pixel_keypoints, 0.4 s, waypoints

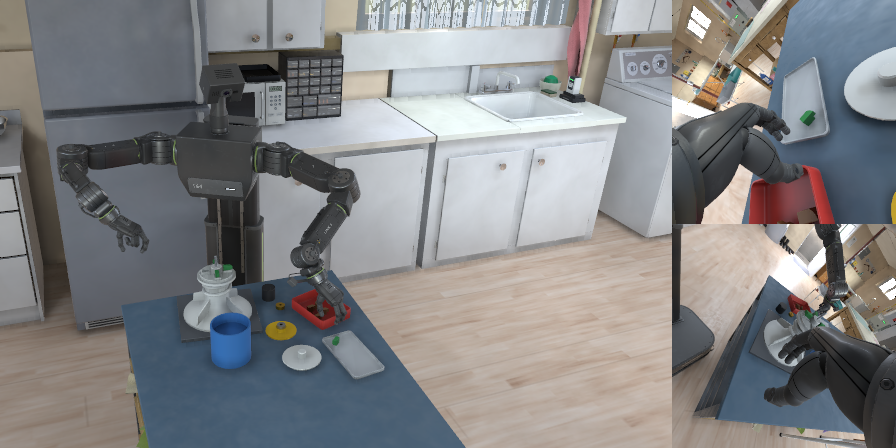R -618 75 2022, -5 89 45, 100 2 7, 44, tips 13 11 105, 20 68 105, 6 68 105, -8 33 56, -18 33 50. L -19 278 1994, -1 86 50, -84 -28 46, 43, tips 12 -12 104, 20 -67 105, 5 -67 105, -8 -34 54, -18 -33 48. Base. Camera 1202, 4 -89 -45

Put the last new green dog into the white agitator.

R294482500288535500306535500t500500500i500500500m500500500r500500500l500500500 L498619471489657478511668479t500500500i500500500m501499500r500500501l500500503
